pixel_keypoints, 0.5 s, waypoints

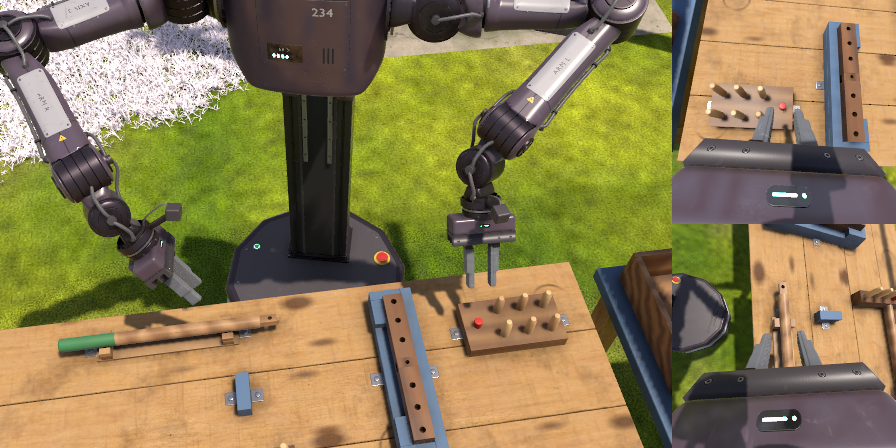R -253 114 1324, 57 64 52, 15 54 -83, 37. L 258 99 1334, 6 96 28, -99 8 -8, 28. Camera 1250, 1 -60 -80

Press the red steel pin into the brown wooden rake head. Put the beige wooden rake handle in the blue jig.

R298591532 L641541526628635526654631526
